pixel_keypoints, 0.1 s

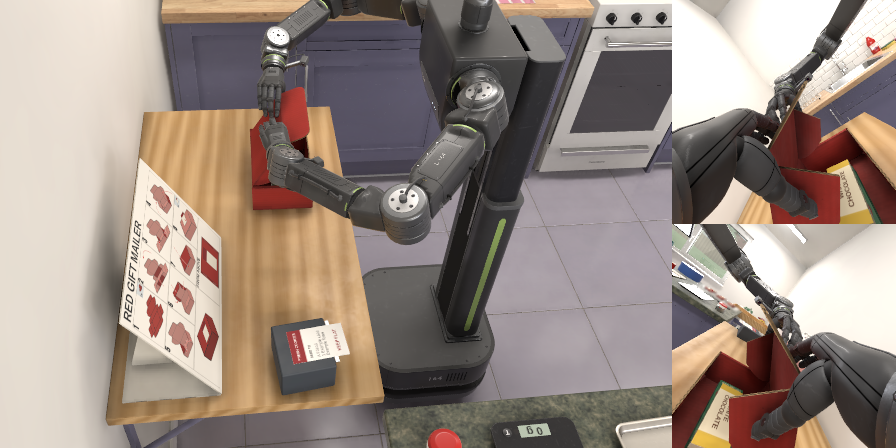R -149 -283 1691, 2 98 20, -5 20 -98, 81, tips 13 -8 103, 17 89 104, 3 89 105, -10 90 102, -23 87 86. L -134 -191 1603, -11 15 98, 22 97 -12, 81, tips 13 10 103, 17 -90 104, 3 -90 105, -11 -90 102, -24 -88 86. Base. Camera 1200, 5 -69 -72

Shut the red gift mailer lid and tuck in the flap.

R448276513449345512452348514t500501500i501500500m500499500l500501499 L455373516454421514454366515t500497501i500501500m500500500r500501500l500500500 B500500500
